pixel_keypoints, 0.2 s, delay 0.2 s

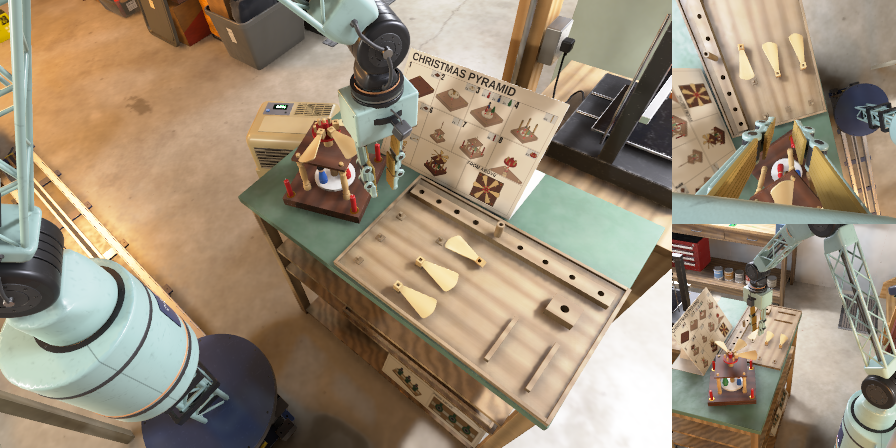R 100 -93 894, 12 56 82, -92 38 -12, 36. Base. Camera 903, -13 -57 -81

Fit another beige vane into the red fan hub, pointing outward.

R571436506580479509562500499 B500500500
